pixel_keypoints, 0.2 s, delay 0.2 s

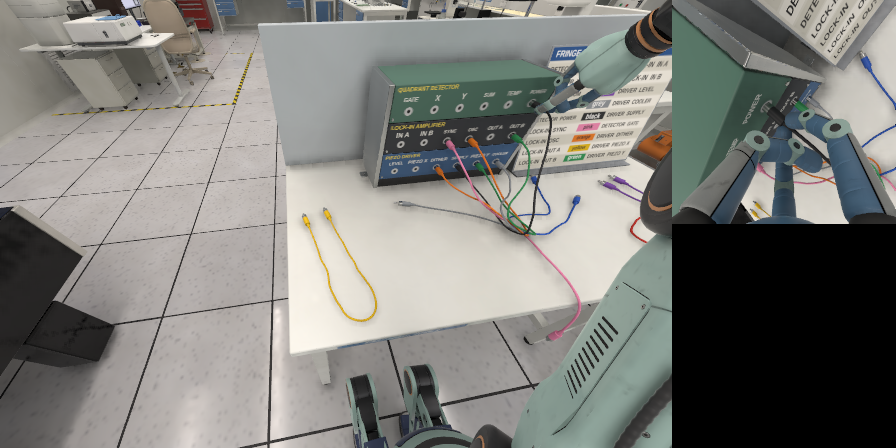R 461 -262 494, -8 13 99, 13 98 -12, 17, tips 0 29 108, 8 5 145, -9 5 145. Base. Head -9 49. Camera 1276, 0 -66 -75

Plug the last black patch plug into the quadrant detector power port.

R776254501704314500707331502t500500501i493497494m507497495 B500500500 E499500
